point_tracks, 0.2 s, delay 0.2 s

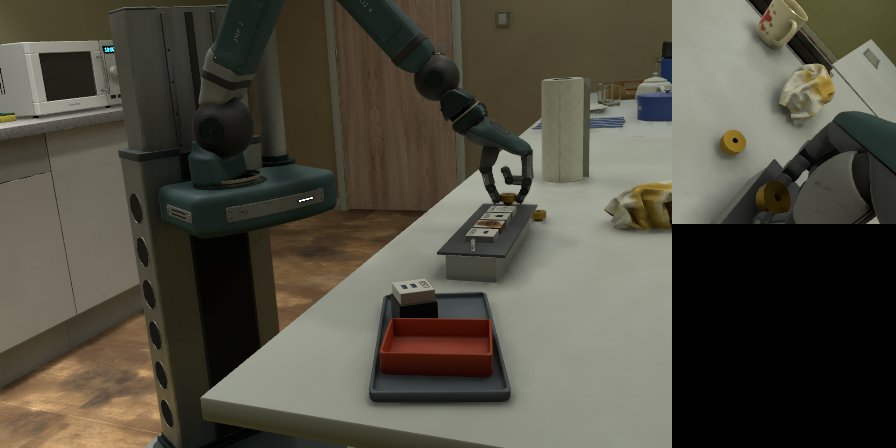R 297 -49 1168, 7 97 24, 96 0 -28, 12, tips 15 27 124, 15 66 125, 6 44 73. Base. Camera 318, -8 -97 -24
0: (506.5, 125.0, 1.139)
1: (497.7, 195.0, 1.173)
2: (517.0, 194.7, 1.164)
3: (0.015, 0.027, 0.124)
4: (0.015, 0.066, 0.125)
5: (0.006, 0.044, 0.073)
base: (0.000, 0.000, 0.000)

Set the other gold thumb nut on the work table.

0: (506.5, 119.0, 1.137)
1: (501.3, 189.2, 1.169)
2: (513.3, 189.0, 1.163)
3: (0.016, 0.035, 0.122)
4: (0.016, 0.059, 0.124)
5: (0.006, 0.044, 0.069)
